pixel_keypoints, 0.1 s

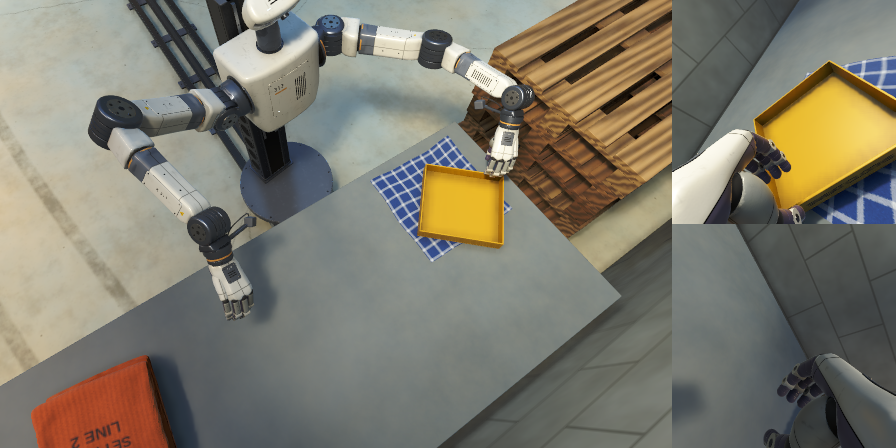R -249 193 1015, -25 65 72, 67 65 -36, 39, tips 15 20 124, 21 74 125, 4 74 125, -12 75 122, -28 77 110. L 488 -191 1307, -2 42 91, 14 -90 41, 40, tips 15 -20 125, 21 -74 126, 4 -74 125, -12 -75 122, -28 -77 109. Base. Camera 2006, 2 -40 -91

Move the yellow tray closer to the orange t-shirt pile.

R405568496395594500411623496t500500500i500500500m500500500r500500500l500501500 L665377505650397506649424504t500500500i500500500m500500500r500500500l500500500 B500500500
